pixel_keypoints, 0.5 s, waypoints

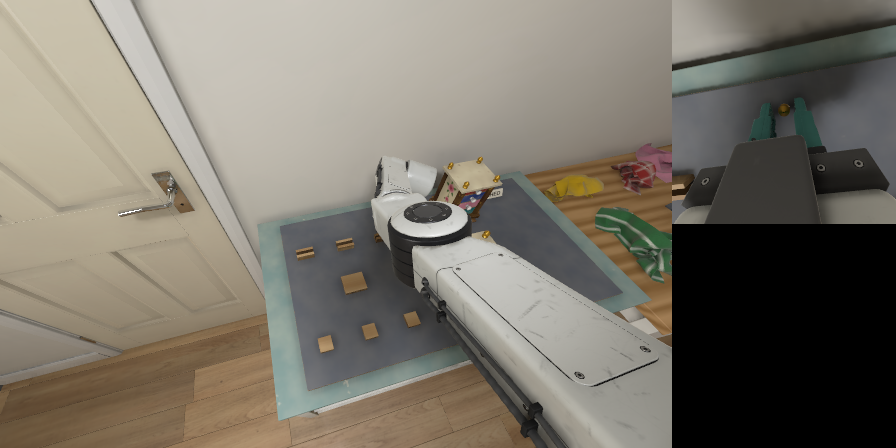R 176 -47 845, -9 28 96, 97 -21 15, 26. Base. Camera 680, 0 -60 -80

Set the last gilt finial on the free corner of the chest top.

R566457503550478505556477500 B500500500
